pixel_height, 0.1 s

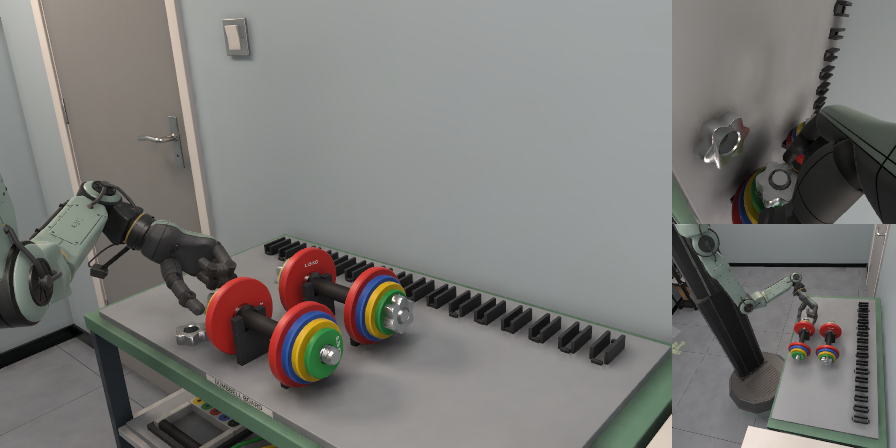R -235 466 984, 54 49 -68, 65 27 71, 42, tips 20 14 149, 19 98 150, 8 53 89, -14 49 80. Base. Camera 554, -3 33 94, 100 8 0

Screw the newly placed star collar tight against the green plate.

R216302087511500487500t500500500i500500500m500500500r500500500
